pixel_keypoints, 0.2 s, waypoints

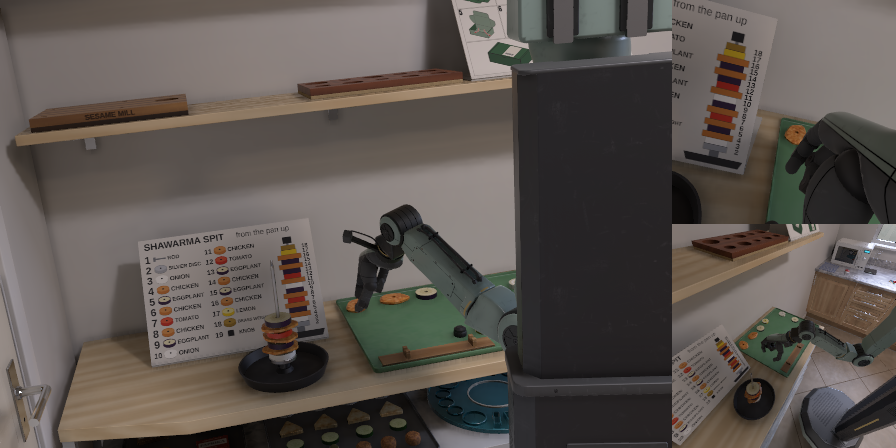R 51 175 1615, -28 92 27, 2 -28 96, 38, tips 20 17 140, 20 95 141, 8 52 90, -14 48 80. Base. Camera 1617, -9 -96 -28

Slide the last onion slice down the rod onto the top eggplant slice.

R572530532558608530556593533t500500501i500501500m500500500r500500500 B500500500
